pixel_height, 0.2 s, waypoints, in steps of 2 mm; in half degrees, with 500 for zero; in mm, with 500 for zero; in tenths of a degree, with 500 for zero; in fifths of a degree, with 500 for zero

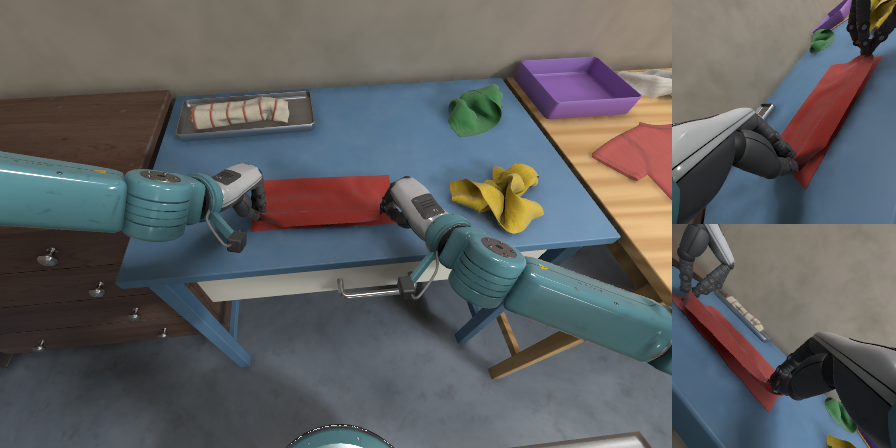R 96 443 353, -20 83 52, -30 -56 77, 0, tips 15 42 124, 23 49 125, 4 50 126. L -142 448 355, 7 98 19, -33 20 -92, 0, tips 14 -36 126, 21 -50 125, 4 -52 126. Base. Head -6 54. Camera 1264, 0 81 58, 100 0 0

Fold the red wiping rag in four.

R389207410500500500501t502517493i497488495m501494497 L256208407500500500500t503479493i499511495m500505497 B500500500
